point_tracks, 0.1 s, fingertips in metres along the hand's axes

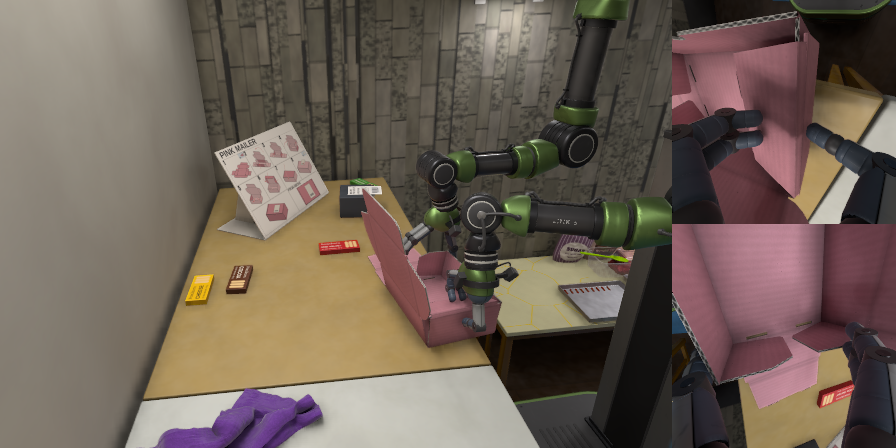R 221 89 1130, -32 89 32, -91 -20 -36, 126, tips 0 -88 139, 12 74 146, -12 74 146. L 259 184 948, -8 69 72, 14 73 -67, 41, tips 0 30 129, 12 -28 127, -12 -27 127. Base. Camera 643, -4 -90 -43
0: (443.0, 215.4, 1.091)
1: (447.9, 263.6, 1.156)
2: (398.4, 253.5, 1.104)
3 thumb: (0.000, -0.088, 0.139)
4 index: (0.012, 0.074, 0.146)
5 middle: (-0.012, 0.074, 0.146)
10: (476.8, 276.5, 0.861)
11: (464.1, 323.7, 0.928)
12: (454.6, 298.8, 0.969)
13 thumb: (0.000, 0.030, 0.129)
14 index: (0.012, -0.028, 0.127)
15 middle: (-0.012, -0.027, 0.127)
base: (0.000, 0.000, 0.000)

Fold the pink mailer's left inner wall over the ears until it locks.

0: (445.2, 216.4, 1.094)
1: (450.0, 264.3, 1.159)
2: (400.7, 254.3, 1.106)
3 thumb: (0.000, -0.089, 0.139)
4 index: (0.012, 0.073, 0.147)
5 middle: (-0.012, 0.073, 0.147)
10: (476.9, 276.5, 0.862)
11: (464.2, 323.5, 0.929)
12: (454.8, 299.1, 0.969)
13 thumb: (0.000, 0.029, 0.129)
14 index: (0.012, -0.026, 0.126)
